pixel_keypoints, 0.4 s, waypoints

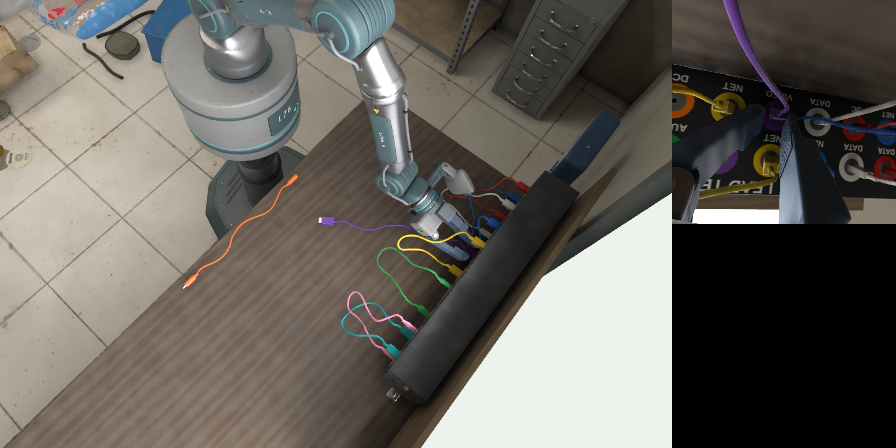R 317 49 1077, 74 64 21, 61 -77 19, 25. Base. Camera 1067, 1 -38 -92

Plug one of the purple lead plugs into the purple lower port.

R598479500626542499639516501 B500500500
